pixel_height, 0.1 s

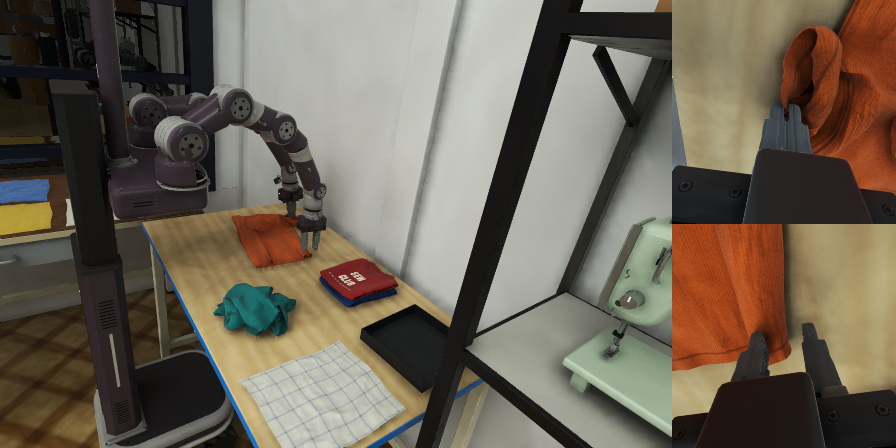R -23 674 1268, 0 100 0, 89 0 46, 34. L -118 678 1558, 10 99 7, -82 12 -56, 3. Base. Camera 711, 5 41 91, 99 -11 0

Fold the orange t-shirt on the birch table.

R308249026500500500497 L291213034500500500497 B500500500
